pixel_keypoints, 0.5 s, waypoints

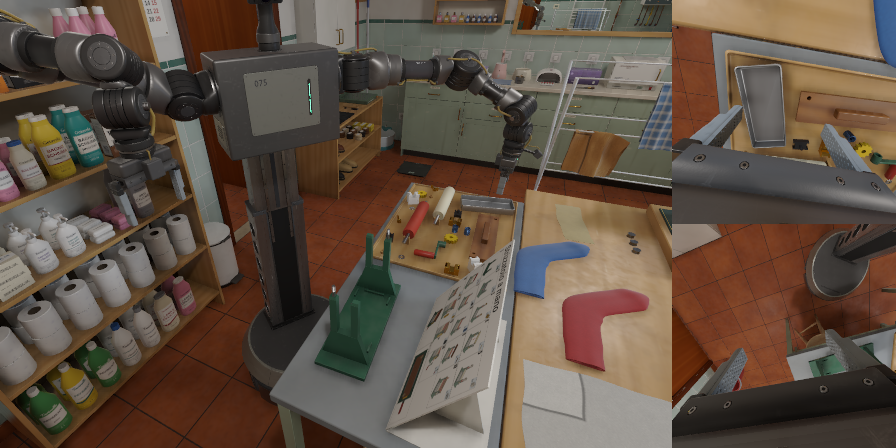R -384 -38 767, 3 83 55, 51 -49 71, 110. L 630 -149 1349, 1 83 55, -51 48 -71, 110. Base. Camera 1614, -3 -83 -55

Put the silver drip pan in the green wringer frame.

R303394500294494500346453500 L678402538672458533667434539 B500500500
